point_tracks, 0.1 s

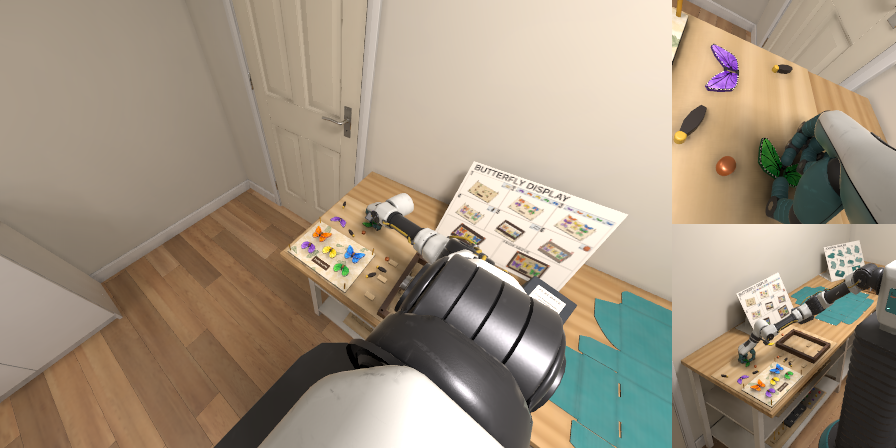R 153 2 972, 0 66 75, -41 -69 60, 7, tips 17 29 107, 19 58 109, 6 44 70, -10 40 62, -21 39 56. Base. Head -46 49. Camera 739, 0 -66 -75
0: (375.3, 202.7, 0.881)
1: (373.2, 225.8, 0.964)
2: (370.0, 221.4, 0.980)
3: (0.017, 0.029, 0.107)
4: (0.019, 0.058, 0.109)
5: (0.006, 0.044, 0.070)
6: (-0.010, 0.040, 0.062)
7: (-0.021, 0.039, 0.056)
base: (0.000, 0.000, 0.000)
head: (-0.800, 0.849)

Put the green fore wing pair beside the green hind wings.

0: (375.2, 202.9, 0.883)
1: (372.7, 225.3, 0.967)
2: (370.2, 222.0, 0.979)
3: (0.018, 0.031, 0.105)
4: (0.020, 0.053, 0.106)
5: (0.006, 0.044, 0.066)
6: (-0.010, 0.041, 0.058)
7: (-0.021, 0.040, 0.053)
